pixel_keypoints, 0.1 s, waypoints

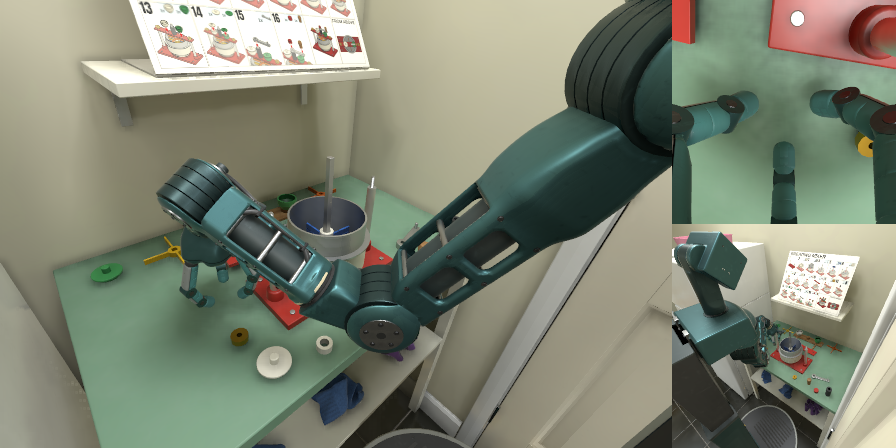R -193 111 547, -5 80 60, 36 57 -73, 44, tips 0 -30 152, 27 15 152, -26 15 153. Base. Camera 1237, 6 -84 -53

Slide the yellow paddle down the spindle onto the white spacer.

R376517503t500500500i500500500m500500500 B500500501
